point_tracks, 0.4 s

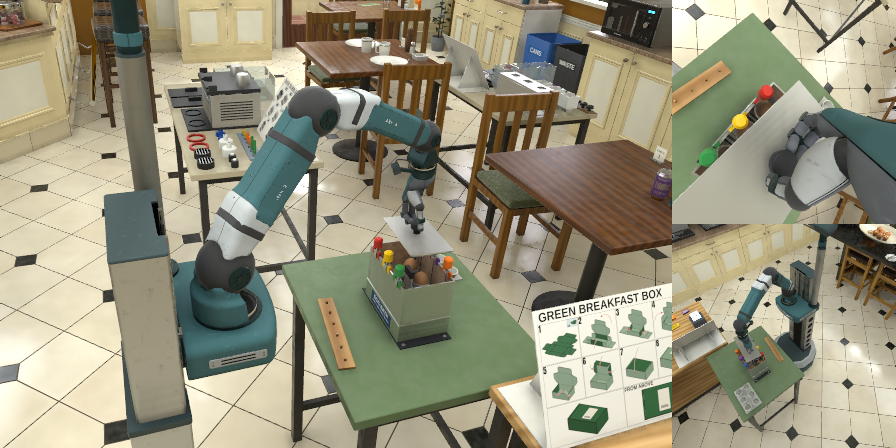R 209 8 1468, 19 98 -4, -22 8 97, 22, tips 16 36 121, 23 72 98, 5 74 105. Base. Camera 1033, 5 -86 -51
0: (408.8, 179.6, 1.472)
1: (421.0, 225.7, 1.447)
2: (415.2, 226.9, 1.488)
3: (0.016, 0.036, 0.121)
4: (0.023, 0.072, 0.098)
5: (0.005, 0.074, 0.105)
base: (0.000, 0.000, 0.000)

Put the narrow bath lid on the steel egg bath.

0: (404.5, 183.0, 1.490)
1: (418.0, 228.3, 1.475)
2: (413.7, 229.1, 1.500)
3: (0.018, 0.057, 0.112)
4: (0.023, 0.068, 0.098)
5: (0.005, 0.070, 0.104)
